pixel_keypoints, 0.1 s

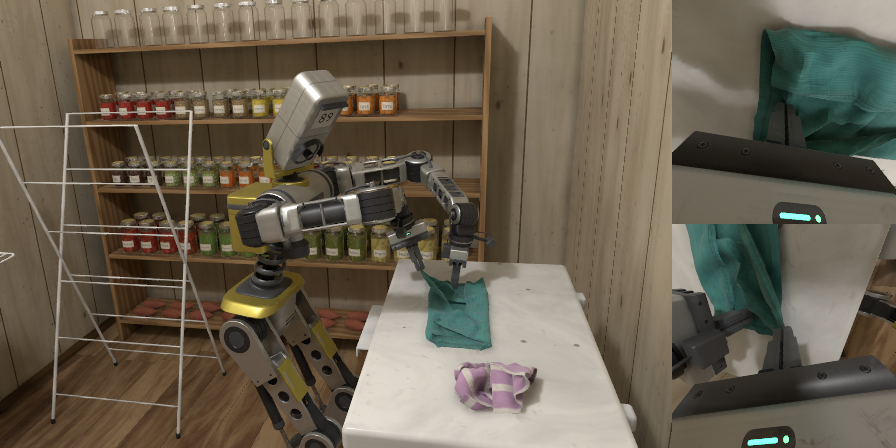R 238 118 1650, 37 90 21, -93 37 6, 2. L 337 169 1647, -7 94 32, -23 30 -93, 2. Base. Camera 1535, -4 -95 -30

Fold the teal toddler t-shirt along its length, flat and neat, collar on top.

R567504500585558500578562500 L622526501616587499616582503 B500500500
